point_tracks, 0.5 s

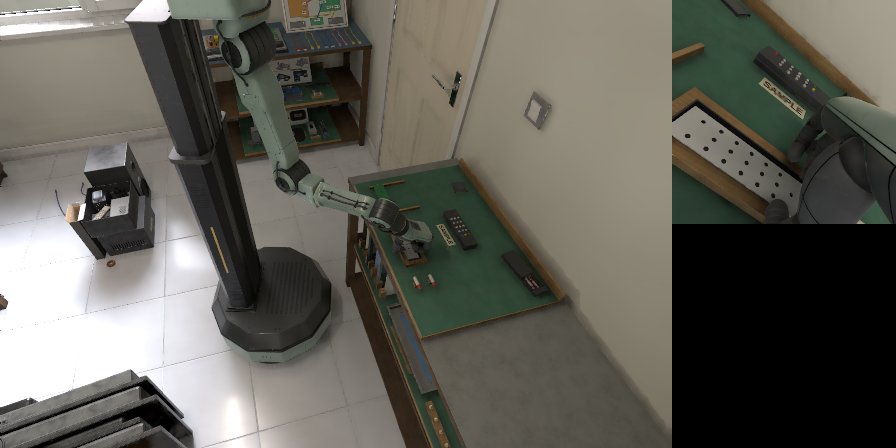R 254 86 1325, 1 68 73, 96 -21 18, 30, tips 21 22 130, 22 90 131, 8 52 89, -13 48 80. Camera 1087, 0 -66 -75
0: (415.0, 224.5, 1.237)
1: (403.2, 250.1, 1.321)
2: (416.9, 246.9, 1.330)
3: (0.021, 0.022, 0.130)
4: (0.022, 0.090, 0.131)
5: (0.008, 0.052, 0.089)
6: (-0.013, 0.048, 0.080)

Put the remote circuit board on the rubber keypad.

0: (414.8, 215.6, 1.222)
1: (400.9, 242.6, 1.305)
2: (420.2, 237.8, 1.316)
3: (0.021, 0.009, 0.149)
4: (0.019, 0.103, 0.150)
